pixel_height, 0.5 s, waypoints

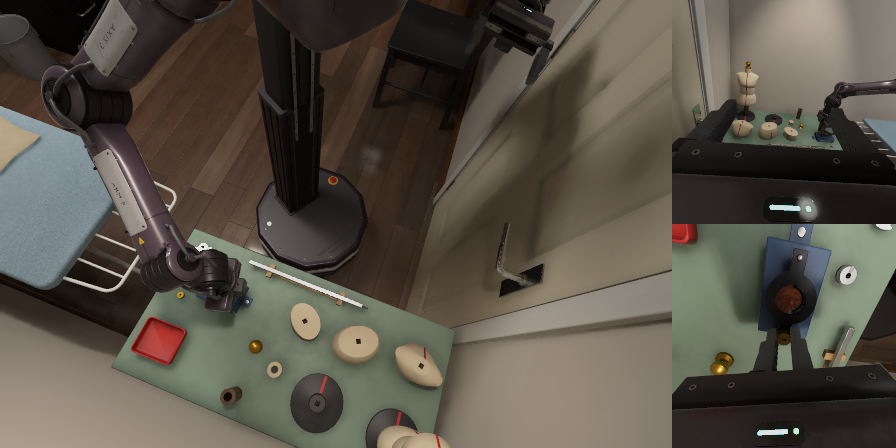R -183 823 160, 0 100 0, 9 0 100, 14. L 326 402 495, -45 7 -89, -89 -10 44, 110. Base. Camera 886, 7 92 39, 100 -8 0

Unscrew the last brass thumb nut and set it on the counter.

R232293063500374500494 L501060483 B500500500
